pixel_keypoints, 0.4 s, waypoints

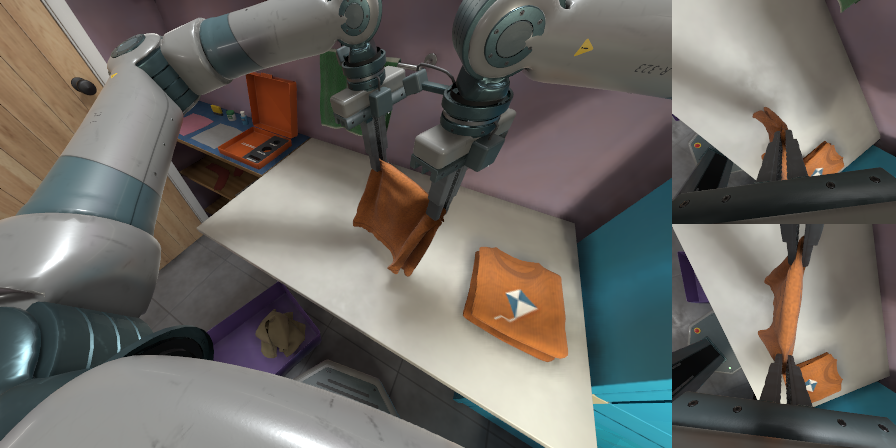R 186 -27 410, 13 60 79, 85 -48 22, 8. L 96 -137 501, 27 62 74, 83 -53 15, 7. Base. Head 18 50. Camera 569, 0 -64 -77

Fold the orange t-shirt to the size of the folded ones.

R593377560576463550583453549 L510319535525395529519401531 B486505458 E503500
